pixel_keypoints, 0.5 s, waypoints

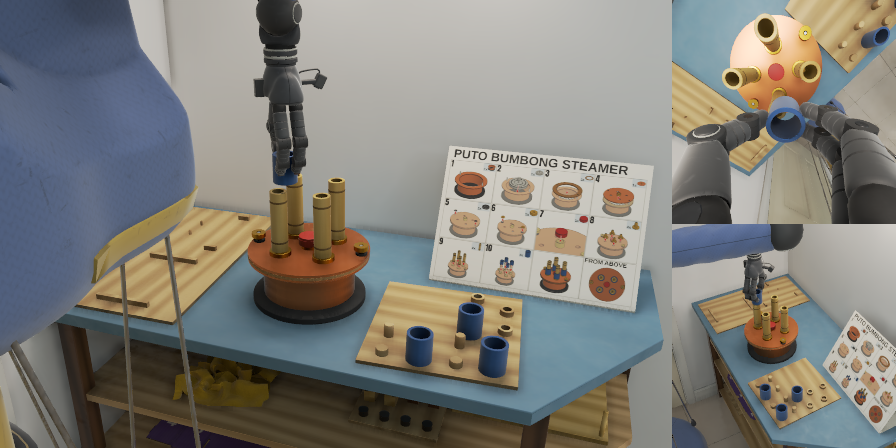R -97 -121 1233, 0 92 39, 32 37 -87, 37, tips 0 -30 176, 15 29 178, -15 29 178. Base. Camera 696, 0 -92 -40

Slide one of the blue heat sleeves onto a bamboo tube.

R439298563438383554446392568t500508497i500492498m500493498 B500500500
